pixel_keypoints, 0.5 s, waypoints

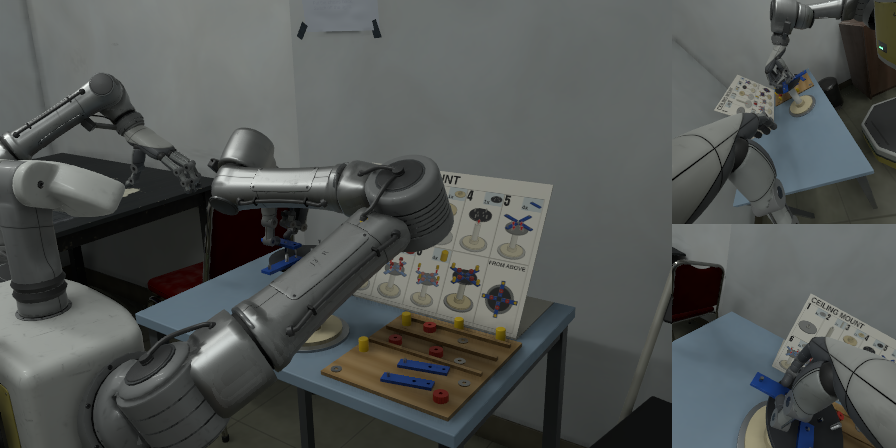R -104 32 1290, -6 90 43, 64 -30 71, 6, tips 17 35 123, 18 66 124, 7 48 68, -11 46 61. L -394 -71 1482, 5 95 31, -92 -7 37, 104, tips 6 35 118, 25 -136 118, 7 -137 118, -12 -138 114. Base. Camera 611, -5 -95 -31

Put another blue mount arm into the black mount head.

R447447503443535505449529501t501515495i502485493m500500500r500500501 L316371500300448500346453500t500500500m500500500r500501501 B500500500
